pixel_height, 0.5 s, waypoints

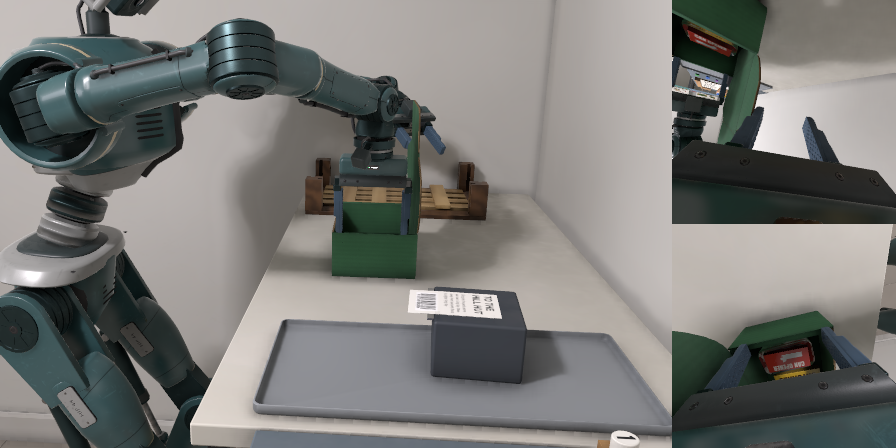R 66 317 1087, 0 100 1, -100 0 7, 100. L 192 228 1358, 38 47 -80, 91 0 42, 55. Base. Camera 410, 0 28 96, 100 -2 0

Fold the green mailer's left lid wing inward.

R370230083500499501501 L404151179500509499501
